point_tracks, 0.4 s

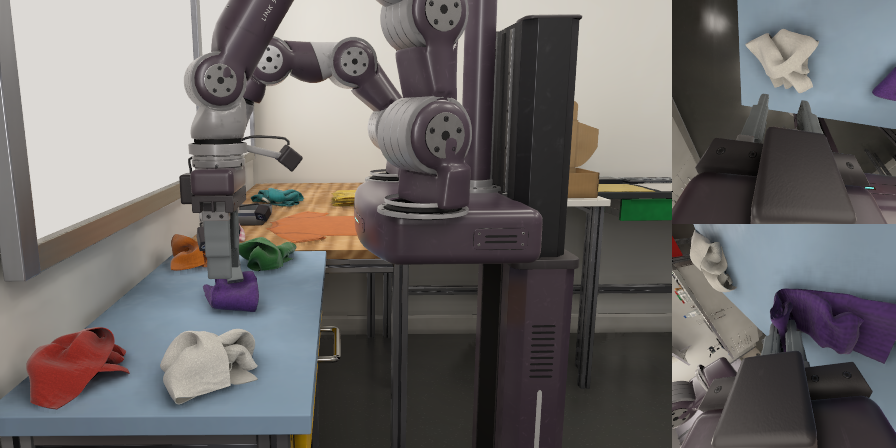R -184 99 1016, 31 79 -54, -25 61 75, 11. L -142 50 716, 1 98 20, 0 -20 98, 42. Base. Camera 1136, -1 -98 -19
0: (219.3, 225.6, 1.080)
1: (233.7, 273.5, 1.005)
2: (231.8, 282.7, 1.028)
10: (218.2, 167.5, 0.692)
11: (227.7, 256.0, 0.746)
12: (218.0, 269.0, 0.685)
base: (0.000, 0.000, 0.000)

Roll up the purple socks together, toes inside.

0: (220.0, 225.7, 1.081)
1: (234.2, 274.3, 1.007)
2: (232.5, 282.5, 1.028)
10: (218.6, 167.2, 0.692)
11: (228.1, 255.7, 0.746)
12: (218.4, 268.7, 0.685)
